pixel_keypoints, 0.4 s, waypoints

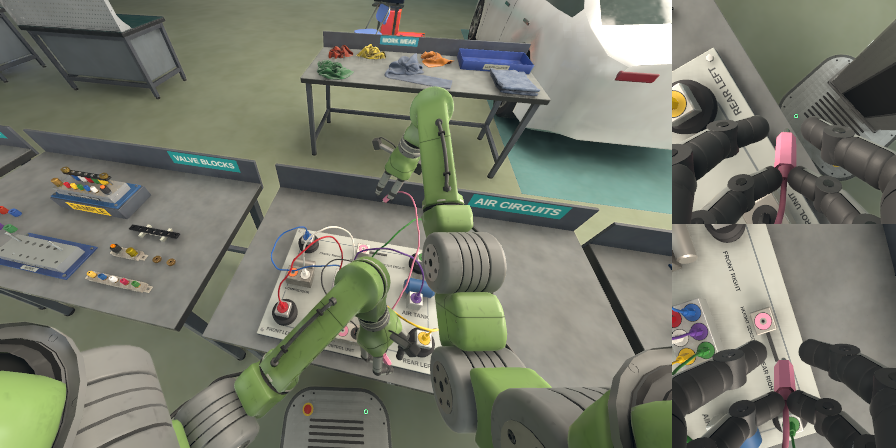R 147 -98 703, -18 52 84, 48 -70 54, 19, tips 19 -18 147, 18 17 147, -18 9 146, -18 -8 145. L 117 298 550, 29 79 55, -71 56 -44, 19, tips 18 18 147, 18 -17 146, -18 -8 146, -18 11 147. Base. Camera 818, 0 -63 -78

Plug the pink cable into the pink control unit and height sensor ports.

R540401534531459520534442529t500500500i500500500m500478488r500521488 L530660586524693617535684598t500500499i500500500m501510496r498489495 B500500500
